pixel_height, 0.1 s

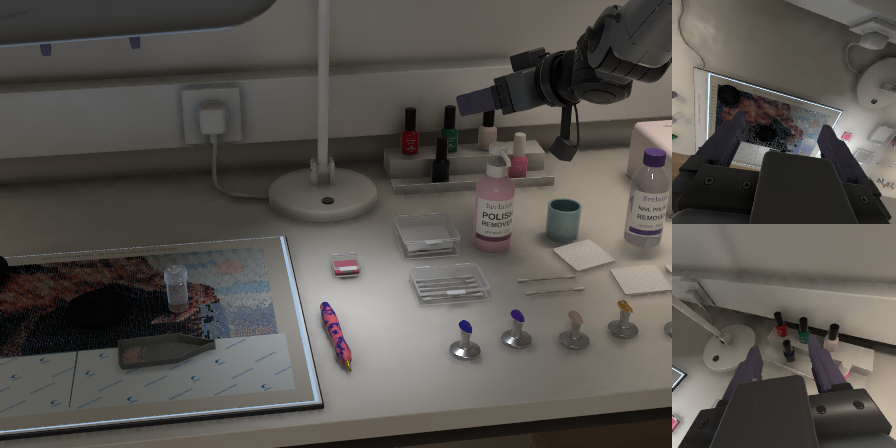R 200 453 1264, -56 43 71, 78 0 62, 60. L -300 333 1150, 0 100 0, 97 0 25, 94. Base. Camera 607, 0 45 89, 100 1 0

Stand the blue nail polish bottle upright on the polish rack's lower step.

R482098154500500501510 L088039274500500500500 B500500500
